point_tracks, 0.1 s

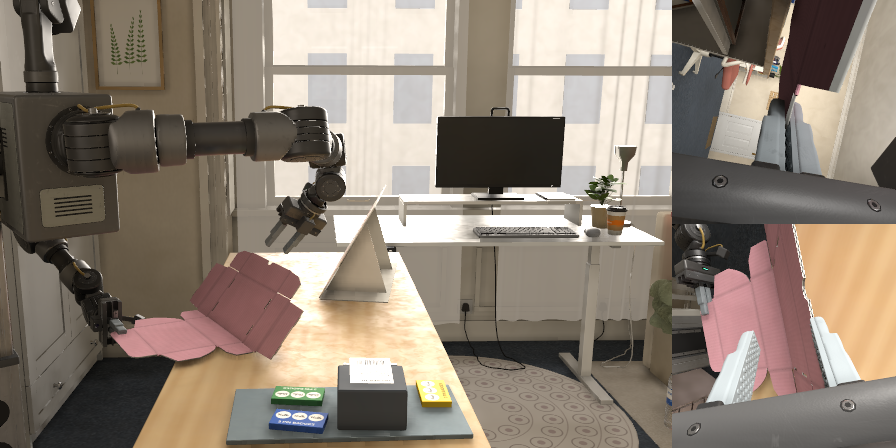R -139 50 1695, -60 71 37, 75 35 56, 44. L -505 258 1648, 54 17 -83, 4 -98 -18, 2. Base. Camera 603, 0 -98 -20
0: (307.0, 208.2, 1.651)
1: (267.2, 239.1, 1.677)
2: (288.1, 247.9, 1.713)
10: (106.7, 317.9, 1.747)
11: (120.3, 328.0, 1.646)
12: (120.4, 336.9, 1.650)
base: (0.000, 0.000, 0.000)

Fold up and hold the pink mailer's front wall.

0: (308.1, 215.6, 1.658)
1: (268.2, 246.0, 1.684)
2: (289.0, 254.8, 1.720)
10: (106.9, 317.8, 1.747)
11: (120.4, 328.3, 1.646)
12: (120.4, 336.4, 1.650)
